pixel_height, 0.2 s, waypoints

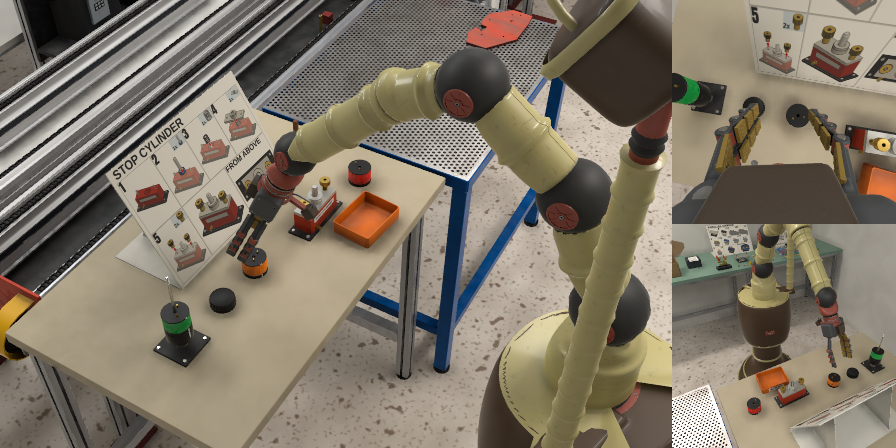R -202 1249 1244, -41 90 13, 33 1 95, 80. Base. Camera 1383, -1 70 72, 100 2 0

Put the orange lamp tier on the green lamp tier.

R254240108501516499500
